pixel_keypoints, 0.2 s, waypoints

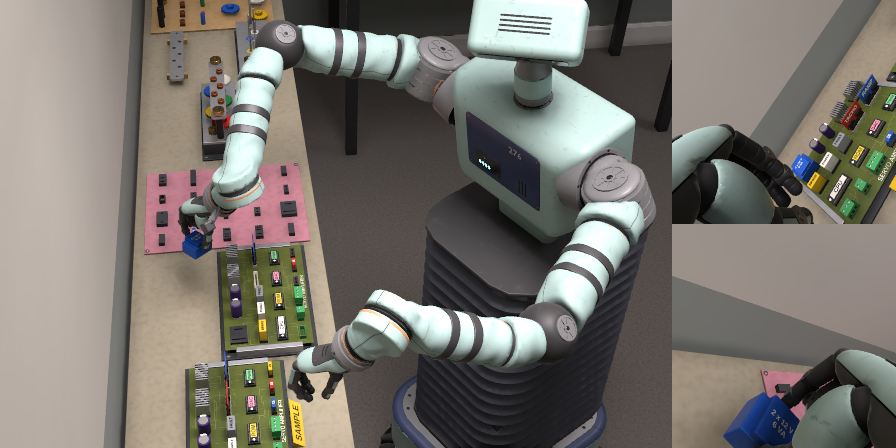R -262 29 1825, -6 77 63, -78 -43 46, 19, tips 12 18 104, 12 60 105, 5 37 54. L -27 245 1423, 0 74 67, 99 9 -10, 10, tips 13 -28 105, 18 -51 105, 4 -51 106. Base. Camera 2160, 0 -74 -67

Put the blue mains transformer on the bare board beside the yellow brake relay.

R368472479378550483367545477t501520494i503480494m500500500 L480666500490750500473746500i500500501m500500500 B500500500
